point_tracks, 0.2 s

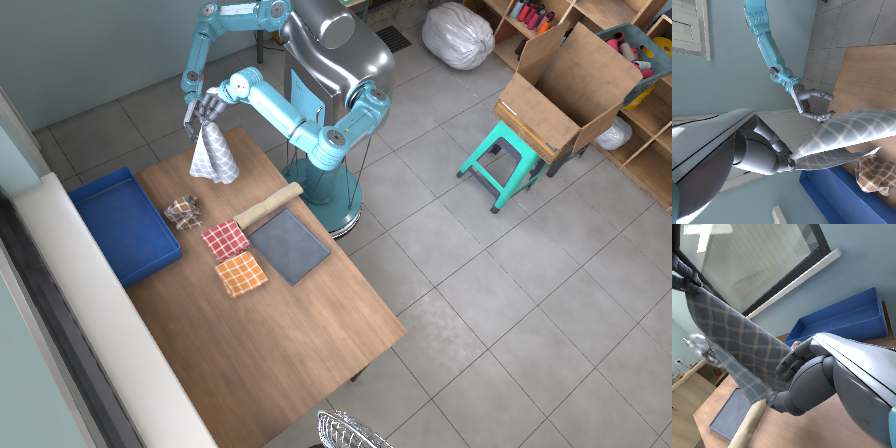R -431 -304 1625, 73 68 0, -63 68 -37, 28, tips 15 25 124, 22 69 126, 4 68 126. L -386 -309 1417, -54 72 43, 51 69 -52, 0, tips 13 -41 125, 17 -52 126, 4 -49 124. Base. Camera 1505, 13 -48 -87
0: (183.5, 110.4, 1.625)
1: (214.2, 130.1, 1.634)
2: (203.8, 138.7, 1.616)
3: (0.015, 0.025, 0.124)
4: (0.022, 0.069, 0.126)
5: (0.004, 0.068, 0.126)
10: (223.2, 85.4, 1.365)
11: (206.9, 121.5, 1.412)
12: (204.4, 117.6, 1.422)
13: (0.013, -0.041, 0.125)
14: (0.017, -0.052, 0.126)
15: (0.004, -0.049, 0.124)
base: (0.000, 0.000, 0.000)

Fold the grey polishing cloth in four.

3: (0.015, 0.026, 0.124)
13: (0.017, -0.065, 0.116)
14: (0.019, -0.037, 0.120)
15: (0.005, -0.044, 0.122)
